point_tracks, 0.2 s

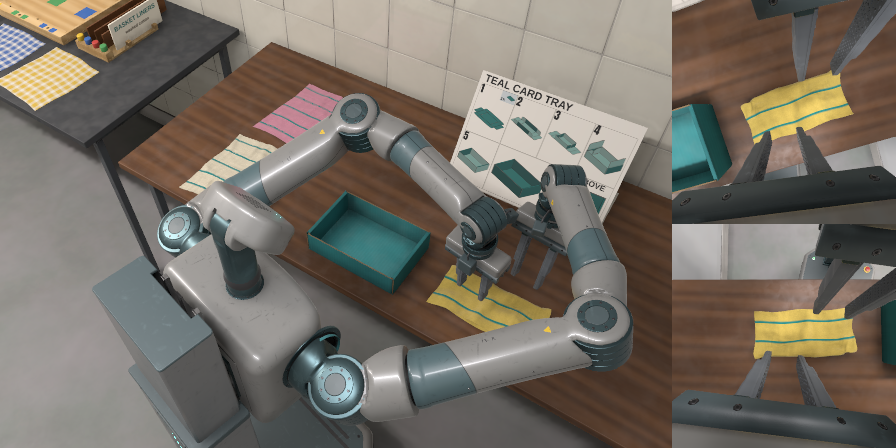R 428 116 1387, -8 76 64, -73 -48 49, 46. L 302 139 1374, 11 57 82, 72 53 -46, 46. Base. Camera 1257, -4 -64 -77
0: (542.1, 234.6, 1.310)
1: (539.6, 282.8, 1.370)
2: (513.6, 267.3, 1.403)
10: (475.7, 257.8, 1.276)
11: (483.7, 294.5, 1.359)
12: (459.4, 277.6, 1.389)
base: (0.000, 0.000, 0.000)

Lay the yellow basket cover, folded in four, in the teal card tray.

0: (523.8, 235.0, 1.325)
1: (523.0, 280.9, 1.391)
2: (496.2, 267.0, 1.418)
10: (488.4, 273.7, 1.266)
11: (497.8, 306.4, 1.353)
12: (471.1, 291.5, 1.380)
